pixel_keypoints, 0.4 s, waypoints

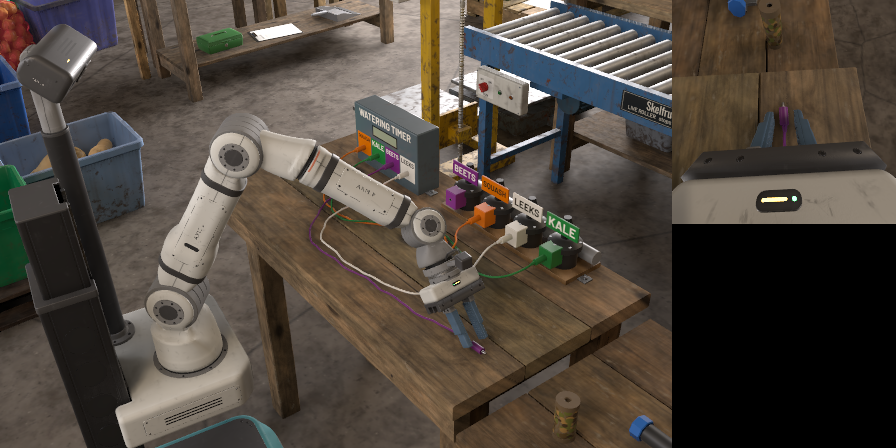R 257 211 1429, 42 91 -2, -81 36 -45, 28. Base. Camera 1834, -7 -84 -54

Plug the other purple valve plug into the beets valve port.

R610587502647666502628683502 B500500500
